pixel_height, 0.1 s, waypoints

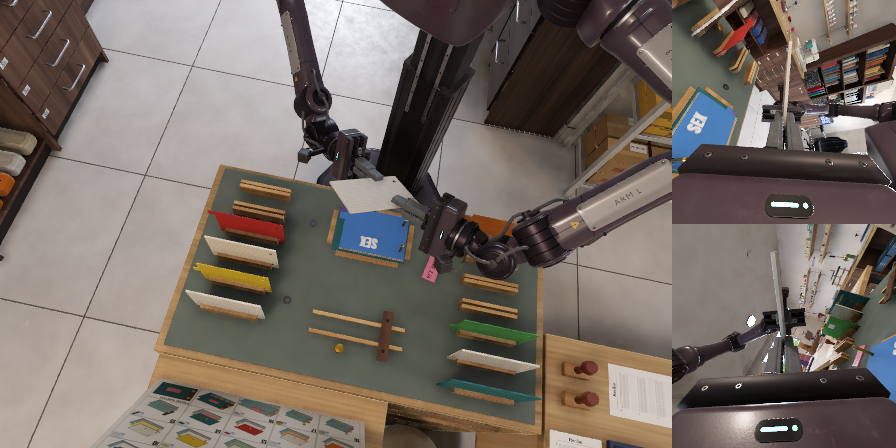R 129 814 463, 53 -37 -76, -10 87 -49, 3. L 165 776 389, -77 25 59, 10 -87 49, 3. Base. Camera 988, 5 91 40, 100 -6 0

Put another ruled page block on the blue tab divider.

R374178174500500500497 L397203212499501499523 B500500500
